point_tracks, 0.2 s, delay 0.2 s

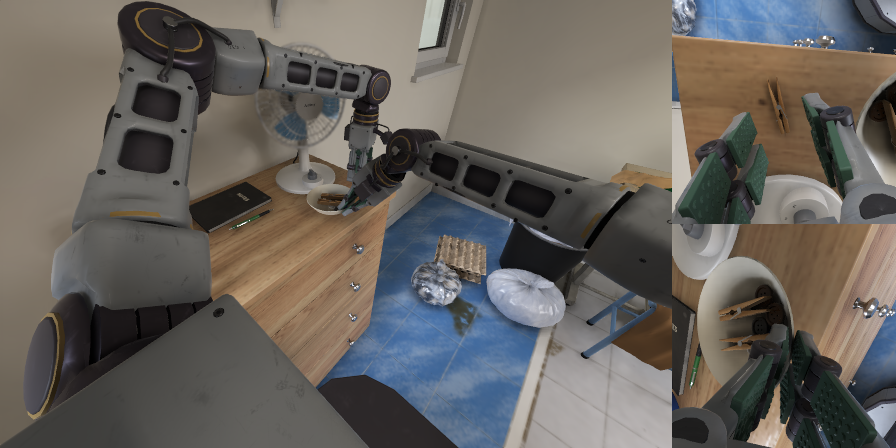R 35 -49 639, -45 36 82, 61 79 -2, 6. L 67 -150 737, -5 75 65, -36 60 -72, 42. Camera 454, 0 -77 -64
0: (376.5, 180.2, 0.541)
1: (345.8, 199.7, 0.639)
2: (352.1, 207.9, 0.639)
10: (362.8, 131.0, 0.658)
11: (354.6, 176.6, 0.715)
12: (360.9, 167.0, 0.759)

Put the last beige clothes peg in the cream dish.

0: (370.4, 181.5, 0.536)
1: (341.1, 202.0, 0.634)
2: (345.9, 208.3, 0.633)
10: (362.8, 148.4, 0.690)
11: (353.4, 190.3, 0.748)
12: (360.8, 180.5, 0.792)
